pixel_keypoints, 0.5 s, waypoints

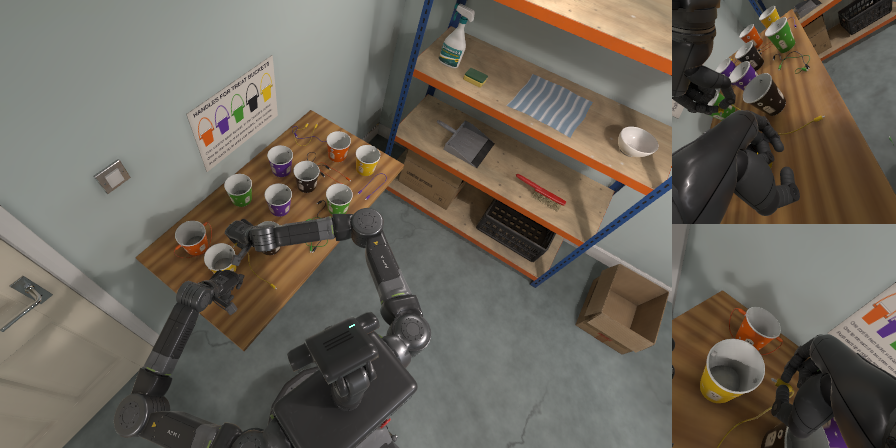R -338 67 1304, -20 42 89, -77 -63 12, 0, tips 18 36 106, 19 54 108, 6 45 63, -10 43 56, -22 41 51. L -332 227 1250, -2 54 84, -42 76 -49, 11, tips 17 -28 106, 18 -66 108, 6 -44 74, -10 -40 66, -21 -39 60. Base. Camera 2143, 7 -52 -85

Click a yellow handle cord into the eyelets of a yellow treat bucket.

R400506500t502512495i503485489m500500501r500500500l500500500 Lt500500500i500500500m500500499r500500500l500500500 B500500500
